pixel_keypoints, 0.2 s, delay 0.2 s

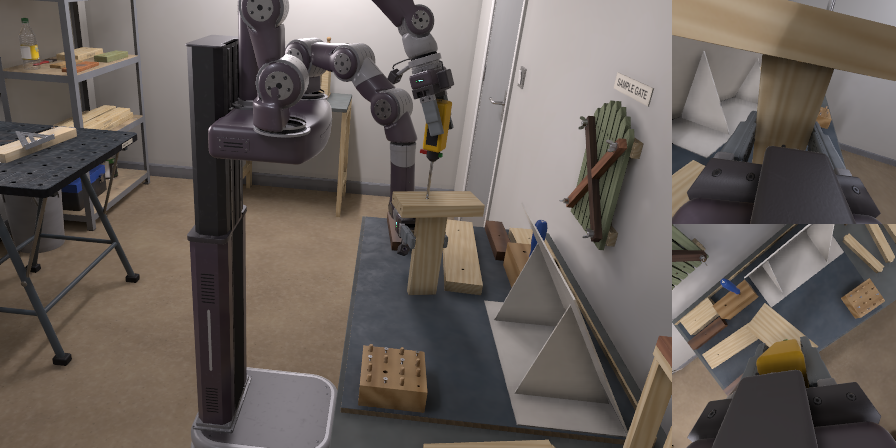R 228 -210 1240, 28 94 20, -52 32 -79, 46. L 219 41 1364, 17 38 -91, -98 2 -18, 70. Base. Camera 1572, 6 -91 -41

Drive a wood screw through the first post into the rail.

R589280503607359499598366506 L576495500574525501606523499 B500500500
